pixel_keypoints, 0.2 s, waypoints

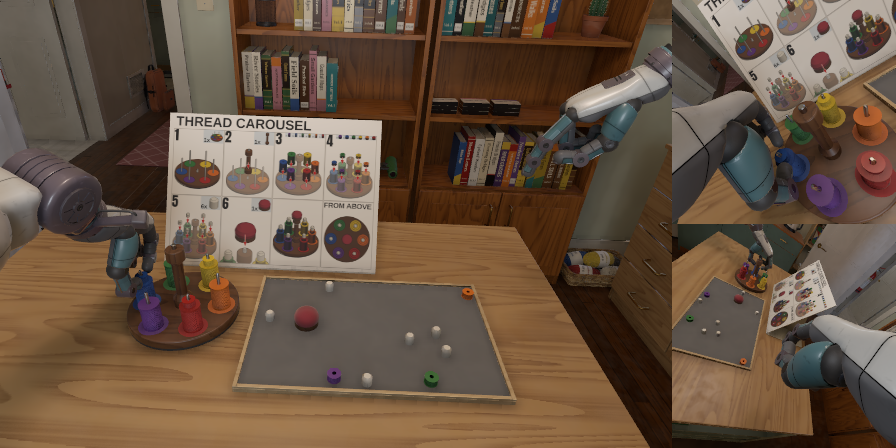R 392 -85 720, -3 86 51, -95 -18 25, 0, tips 44 96 117, 40 136 150, 8 50 80. L -326 93 745, -3 86 51, 1 51 -86, 15, tips 24 -33 133, 26 -83 135, 9 -54 92. Camera 530, 3 -86 -50

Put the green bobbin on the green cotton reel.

Rt500500500i500500500m500499500 L286467481298572486306555480t500500500i500500500m500500500
